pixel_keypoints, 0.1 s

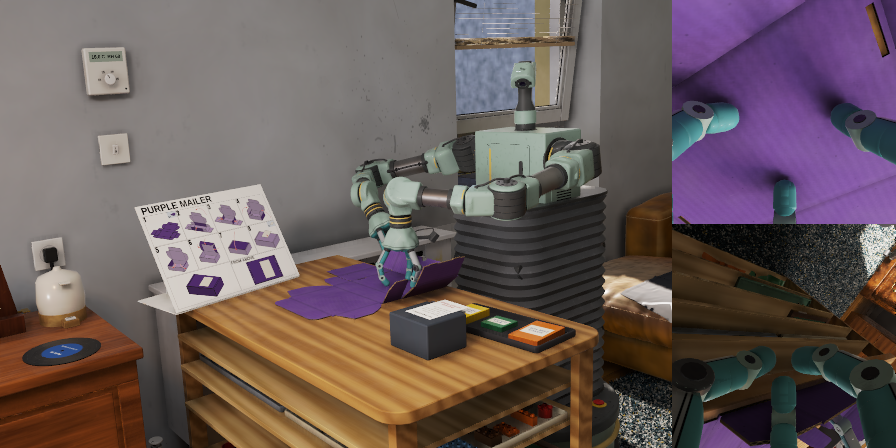R 190 98 2191, 42 81 -40, 38 -56 -74, 14, tips 0 -15 147, 13 7 146, -13 7 146. L 181 152 1960, 5 98 20, 57 14 -81, 71, tips 0 44 146, 38 -21 146, -37 -21 146. Base. Camera 1312, -6 -98 -20

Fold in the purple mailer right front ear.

R543499500558553501563541498t500499500i500500500m500500500 L565527502578596500555585503t500499500i500498502m499497502 B500500500
